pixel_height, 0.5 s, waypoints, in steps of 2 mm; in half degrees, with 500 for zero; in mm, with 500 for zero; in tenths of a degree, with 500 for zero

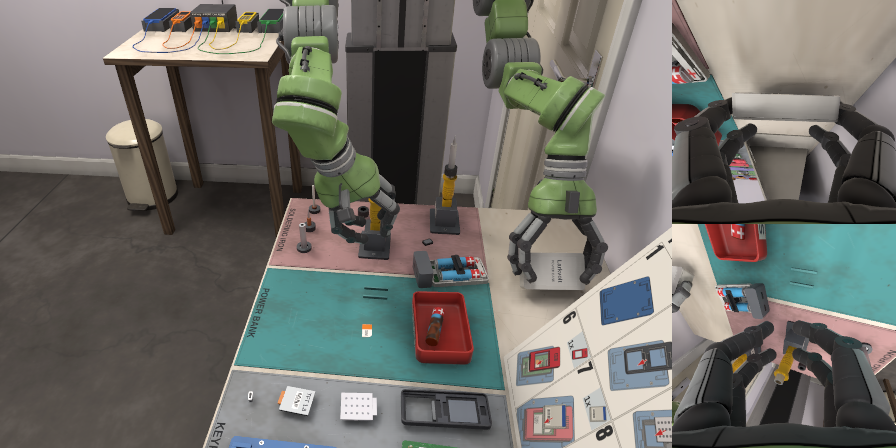R 44 508 662, 35 91 21, -94 35 3, 20, tips 18 -18 147, 18 18 146, -18 18 146, -18 -18 146. L 332 568 610, -3 90 -42, 100 0 -6, 92, tips 18 56 146, 18 -53 146, -18 -41 146, -18 40 146. Base. Camera 1440, -2 61 80, 100 3 0

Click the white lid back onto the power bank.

R371224466500500500501t500500500i500500500m500500500r500499500 L550267431449500503485t500495500i500510500m500499500r500501500 B500500500
